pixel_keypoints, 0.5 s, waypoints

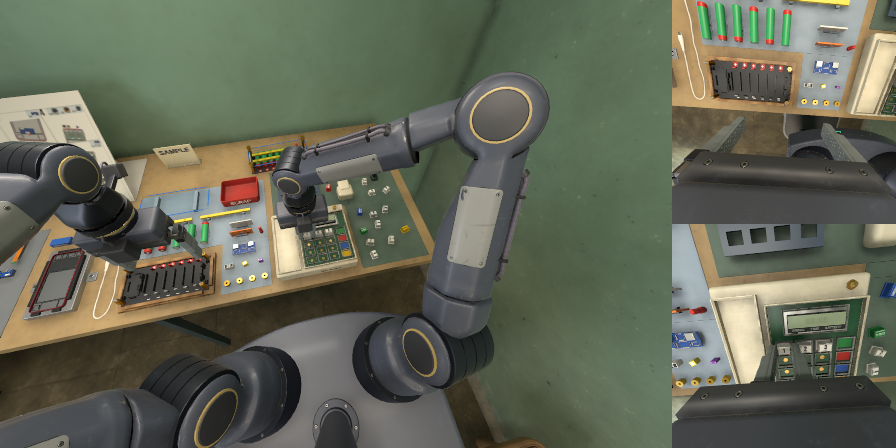R -76 24 643, 0 54 84, 98 -18 11, 20. L -326 64 468, 0 54 84, 98 -17 11, 110. Base. Head -12 57. Camera 607, 0 -54 -84

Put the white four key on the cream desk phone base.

R468466479465511483482507481 L281497498363540499291558499 B500500500
